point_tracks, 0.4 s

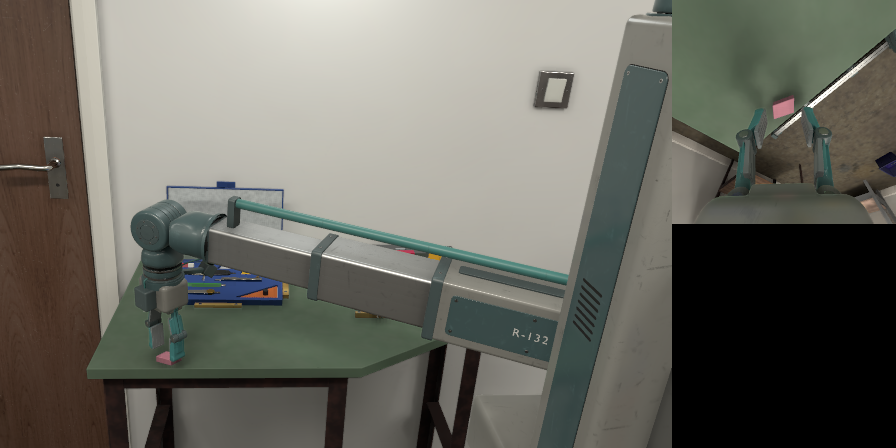R -297 213 1042, -6 93 36, 78 27 -56, 45. Camera 630, 6 -93 -36
0: (162.6, 283.5, 0.999)
1: (154.4, 337.4, 1.060)
2: (177.4, 351.7, 1.024)

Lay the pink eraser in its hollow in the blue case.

0: (162.8, 290.5, 1.004)
1: (154.6, 343.8, 1.066)
2: (177.5, 358.3, 1.029)
